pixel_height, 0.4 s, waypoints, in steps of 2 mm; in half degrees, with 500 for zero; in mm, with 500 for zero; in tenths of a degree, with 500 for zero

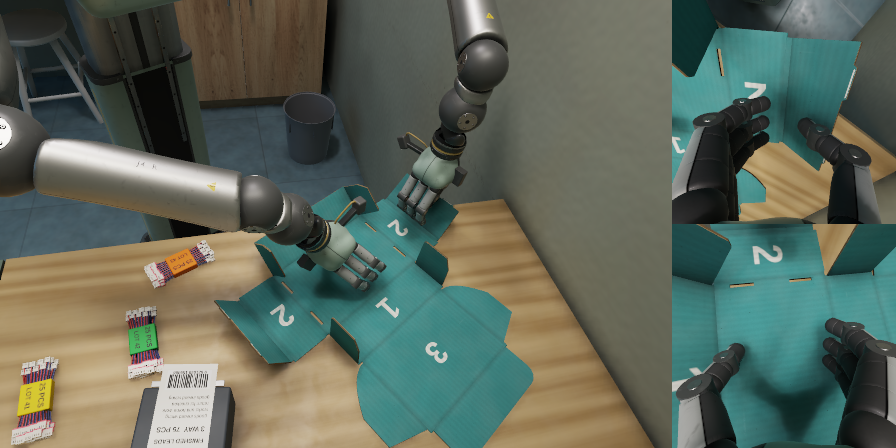R 92 688 479, 52 81 29, 62 -12 -77, 88, tips 0 -54 145, 23 52 146, 0 52 147, -23 52 147. L 233 664 597, -6 100 -6, 72 9 69, 31, tips 0 25 145, 23 -23 146, 0 -24 146, -23 -24 147. Base. Camera 1515, 7 77 63, 100 -9 0

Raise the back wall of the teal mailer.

R349261404499499501502t500498500i500500501m500500500r500490501 L424207417500500500501t500502501i500500500m500500500r500500500 B500500500
